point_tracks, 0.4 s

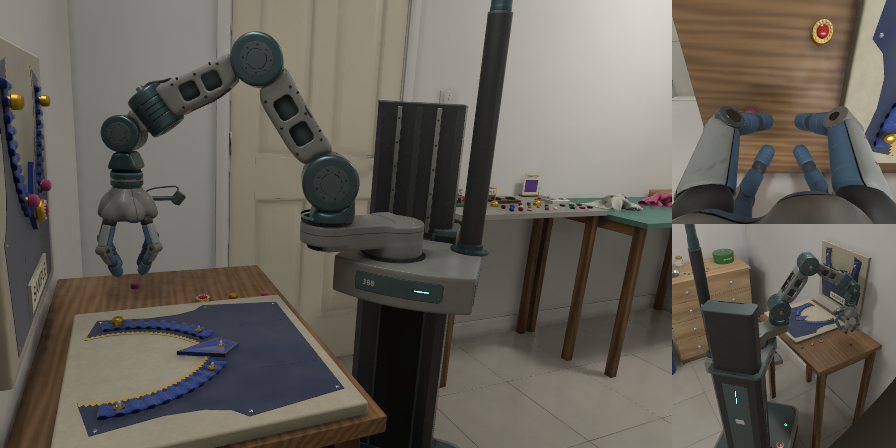R -418 81 979, -6 97 22, -36 19 -91, 46, tips 0 -32 157, 32 0 157, 0 32 157, -33 0 157. Base. Camera 400, 6 -97 -22
0: (126.9, 204.7, 0.952)
1: (140.7, 258.7, 1.009)
2: (116.4, 267.2, 0.949)
3: (0.000, -0.032, 0.157)
4: (0.032, 0.000, 0.157)
5: (0.000, 0.032, 0.157)
6: (-0.033, 0.000, 0.157)
base: (0.000, 0.000, 0.000)

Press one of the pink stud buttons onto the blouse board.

0: (131.4, 210.4, 1.017)
1: (144.3, 260.7, 1.074)
2: (121.6, 268.9, 1.014)
3: (0.000, -0.033, 0.157)
4: (0.033, 0.000, 0.157)
6: (-0.032, 0.000, 0.157)
